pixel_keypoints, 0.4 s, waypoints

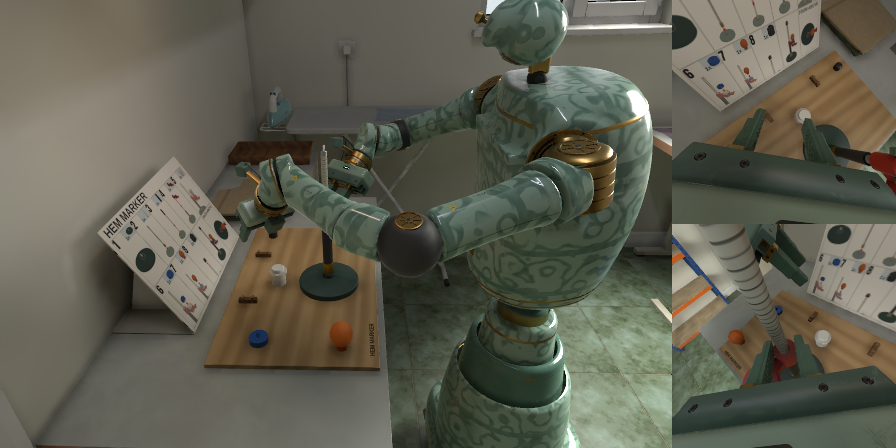R -23 -33 1064, -54 81 -22, -73 -32 60, 29. L -172 15 995, -35 47 81, 79 -32 52, 52. Base. Camera 713, -3 -87 -49

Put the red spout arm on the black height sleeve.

R516425507493487515486484499 L433468500 B500500500
